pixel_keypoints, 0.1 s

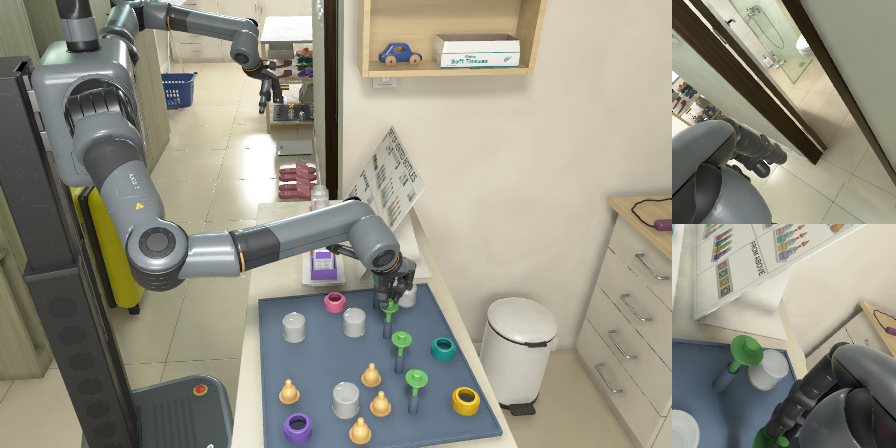R 110 153 1064, 0 86 50, 55 -42 72, 7, tips 17 32 123, 24 53 125, 6 57 125, -13 40 60. L -215 -389 1664, 0 86 51, -35 48 -81, 96, tips 17 13 122, 29 -106 123, 6 -107 125, -18 -107 121. Camera 1627, 0 -86 -51

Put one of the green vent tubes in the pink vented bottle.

R555519487549596490554589485t501511497i499494498m500495498r500501498 L431265500
